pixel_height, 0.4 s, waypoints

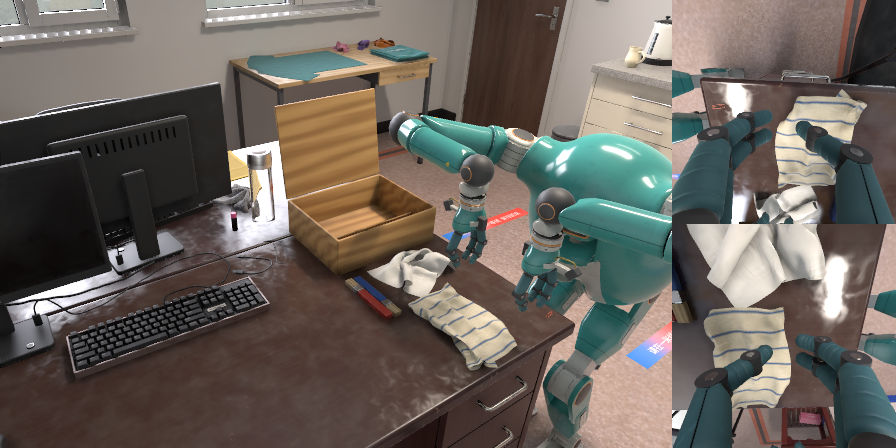R 315 702 1028, 0 100 0, 82 0 57, 25, tips 0 -21 145, 12 21 146, -12 21 147. L 423 700 862, -1 100 0, -83 -1 -56, 25, tips 0 22 146, 12 -21 147, -12 -21 146. Base. Camera 810, 0 51 86, 100 -1 0

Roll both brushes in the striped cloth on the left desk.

R467258098500500500499t500500500i500499501m500499499 L535301100500500500499t500499500i500501499m500499500
